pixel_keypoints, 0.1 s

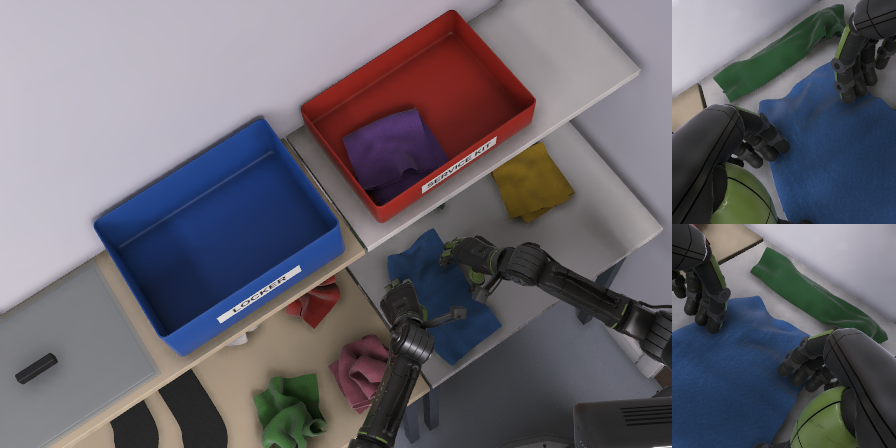R 259 108 1988, -11 48 87, -67 -68 29, 62, tips 15 8 125, 21 86 125, 4 85 126, -13 86 122, -27 88 109. L 168 172 1973, 28 23 93, 41 85 -33, 63, tips 15 -8 124, 21 -85 125, 4 -86 125, -13 -86 122, -27 -88 109. Base. Camera 1932, -10 -37 -92

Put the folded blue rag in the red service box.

R635539503636599502607555503t500500500i500500500m500500500r500500500l500500500 L567609503t500500500i500500500m500500500r500500500l500500500
